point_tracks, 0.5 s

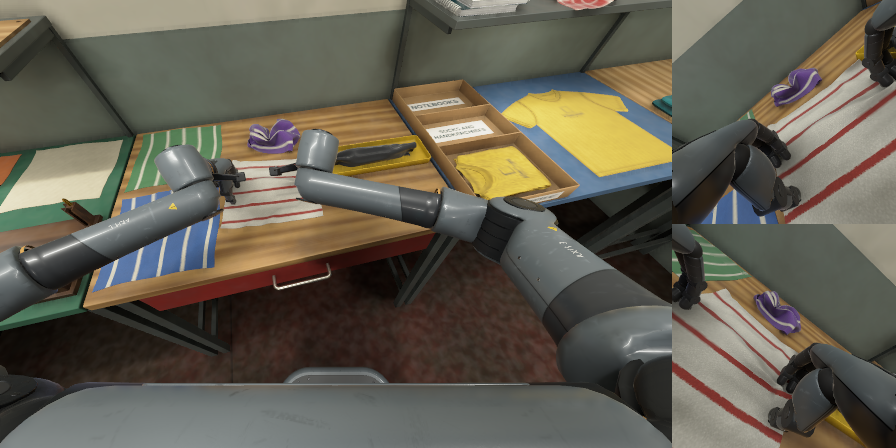R -72 -114 700, -1 55 83, -17 -82 54, 31, tips 17 23 124, 26 71 124, 6 70 125, -13 40 66. L -276 -87 681, -1 53 85, 16 84 -52, 37, tips 17 -19 124, 26 -73 125, 6 -73 125, -13 -40 67. Base. Head 0 55. Camera 1305, 0 -57 -82
0: (305.2, 146.4, 0.600)
1: (310.0, 188.4, 0.686)
2: (307.8, 174.7, 0.714)
3: (0.017, 0.023, 0.124)
4: (0.026, 0.071, 0.124)
5: (0.006, 0.070, 0.125)
6: (-0.013, 0.040, 0.066)
10: (213.9, 156.6, 0.579)
11: (231.2, 198.8, 0.666)
12: (232.3, 182.2, 0.695)
13: (0.017, -0.019, 0.124)
14: (0.026, -0.073, 0.125)
15: (0.006, -0.073, 0.125)
16: (-0.013, -0.040, 0.067)
base: (0.000, 0.000, 0.000)
head: (-0.001, 0.959)

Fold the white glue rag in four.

0: (305.6, 147.9, 0.603)
1: (310.4, 190.0, 0.689)
2: (308.1, 175.4, 0.718)
3: (0.017, 0.020, 0.124)
6: (-0.013, 0.040, 0.067)
10: (214.7, 155.7, 0.585)
11: (231.5, 200.9, 0.666)
12: (233.0, 178.1, 0.708)
13: (0.017, -0.004, 0.123)
14: (0.026, -0.081, 0.125)
15: (0.006, -0.081, 0.125)
